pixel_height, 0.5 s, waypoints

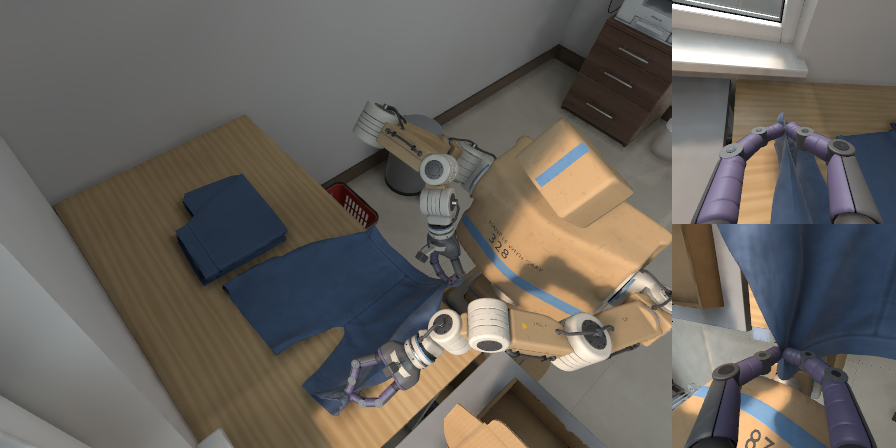R 325 1018 593, 26 91 -33, -57 42 71, 0, tips 0 -9 143, 0 6 143. L 76 946 288, -73 62 -29, -53 -24 81, 0, tips 0 9 143, 0 -7 143. Base. Camera 1157, 4 80 60, 100 -4 0

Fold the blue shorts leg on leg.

R452283139500499500500t500527483i500465474 L359399211t500473483i500537473 B501488497
